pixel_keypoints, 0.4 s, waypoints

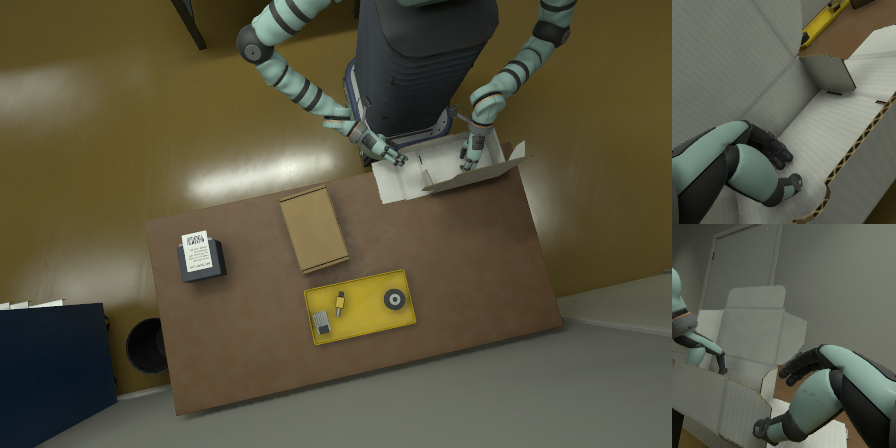R 180 -204 1235, 82 18 55, 28 71 -65, 53, tips 13 7 104, 18 72 105, 3 72 105. L 376 -190 1283, -9 20 98, -9 -98 19, 17, tips 14 -29 102, 17 -59 105, 4 -59 104. Base. Camera 1975, 0 -14 -99

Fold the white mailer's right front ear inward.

R541390493568395493579413496t500500500i500500500m500500500 L641382509623392509625415508t499509502i501500501m500500502 B500500500
